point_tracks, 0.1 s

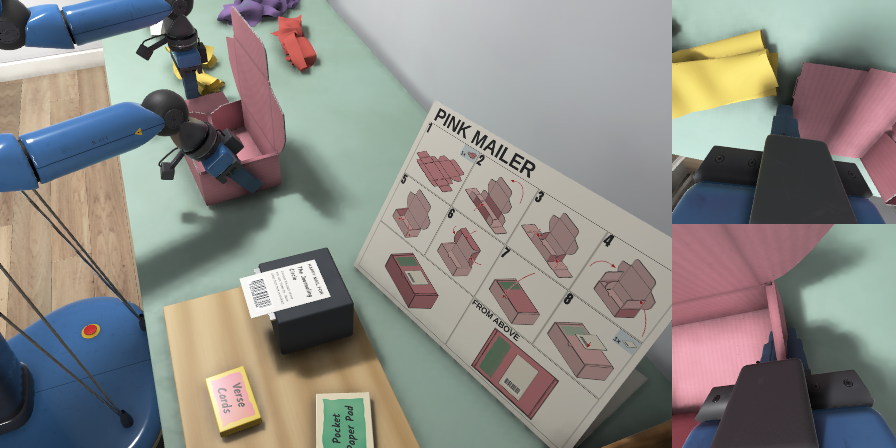R -162 -82 1099, 52 44 73, 42 62 -67, 13. L -337 -306 1348, -2 70 71, 42 66 -63, 0. Base. Camera 713, 0 -73 -68
0: (207.2, 146.3, 1.011)
1: (247.5, 175.3, 1.110)
2: (253.0, 185.2, 1.087)
10: (182.3, 45.0, 1.263)
11: (192.1, 94.5, 1.342)
12: (189.9, 90.1, 1.355)
base: (0.000, 0.000, 0.000)

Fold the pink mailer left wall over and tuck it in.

0: (206.9, 146.9, 1.012)
1: (248.4, 176.7, 1.108)
2: (252.3, 183.8, 1.092)
10: (181.1, 37.6, 1.243)
11: (191.1, 88.4, 1.321)
12: (188.9, 84.1, 1.334)
